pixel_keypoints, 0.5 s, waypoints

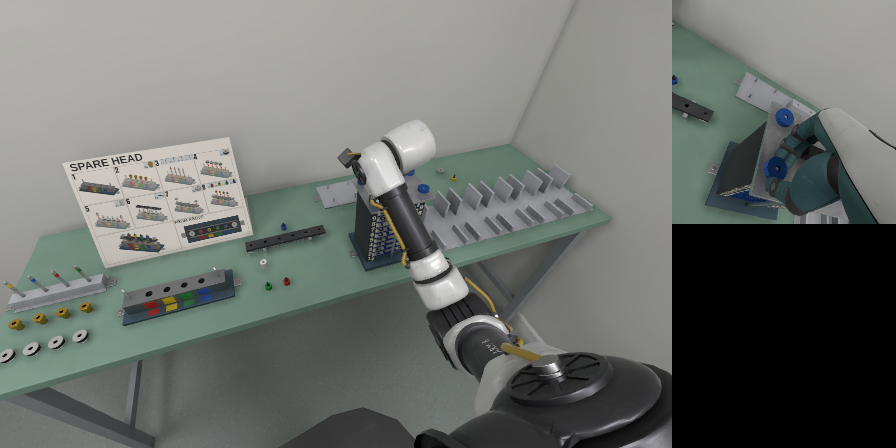R 95 -64 721, 0 70 71, -12 -71 70, 19, tips 16 28 124, 20 64 126, 6 60 125, -10 43 56, -22 42 51. Base. Head -28 45. Camera 713, 0 -70 -71

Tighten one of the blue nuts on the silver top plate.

R542393499542469493533448506t500491499i501510499m500511500r500499502l500499501 B500500501
